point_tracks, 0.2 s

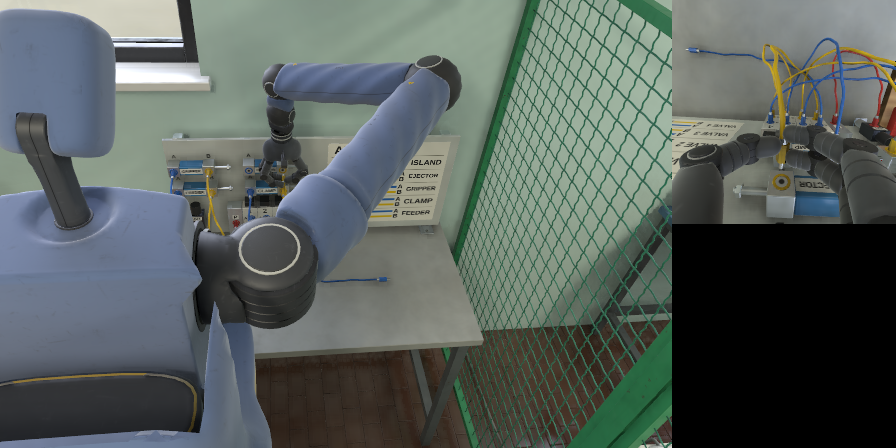R -163 -129 1565, -5 66 75, -99 3 -10, 3, tips 0 -15 159, 15 8 162, -15 13 161. Base. Camera 1289, 5 -74 -68
0: (281.2, 151.7, 1.475)
1: (285.9, 181.3, 1.566)
2: (278.5, 181.5, 1.564)
3: (0.000, -0.015, 0.159)
4: (0.015, 0.008, 0.162)
5: (-0.015, 0.013, 0.161)
base: (0.000, 0.000, 0.000)

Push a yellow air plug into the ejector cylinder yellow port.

0: (280.9, 149.5, 1.480)
1: (285.1, 179.1, 1.571)
2: (278.7, 179.3, 1.569)
3: (0.000, 0.000, 0.150)
4: (0.015, -0.006, 0.153)
5: (-0.015, -0.001, 0.153)
